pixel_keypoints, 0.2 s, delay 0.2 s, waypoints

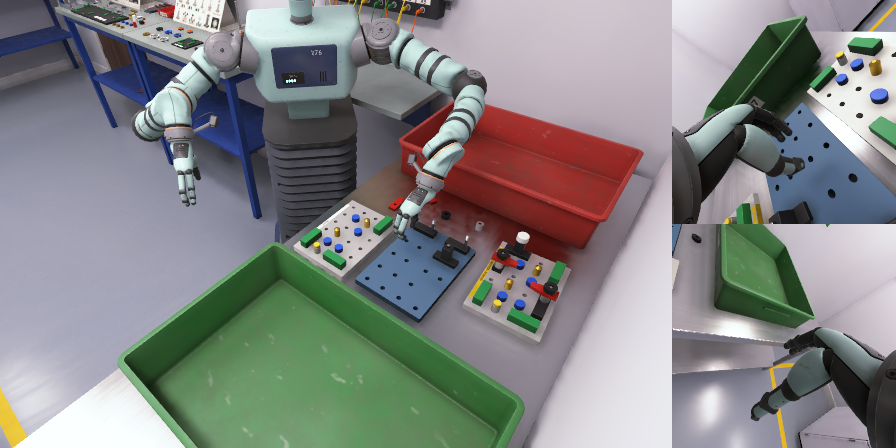R -344 -86 989, 3 74 67, 8 67 -74, 81, tips 13 -10 103, 18 89 104, 3 90 105. L 173 13 986, 2 74 67, 65 -52 55, 34, tips 13 -16 105, 20 -62 106, 5 -62 105. Base. Camera 783, -3 -74 -67

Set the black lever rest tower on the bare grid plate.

R344382500362428500355465500t500500500 L617459486613510485603525488t500500500i500500500m500500500 B500501500
